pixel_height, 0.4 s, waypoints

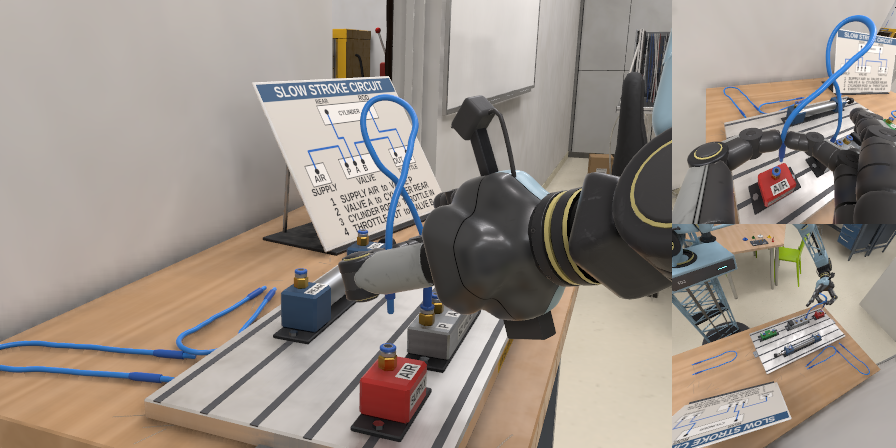R 40 168 546, -57 31 76, 78 -8 62, 1, tips 0 -14 157, 30 95 177, 0 10 160, -30 103 173. Base. Camera 319, 0 24 97, 100 0 0

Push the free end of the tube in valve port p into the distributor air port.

R386276138497500504499t500515491i500500500m500477485r500505497 B500500500
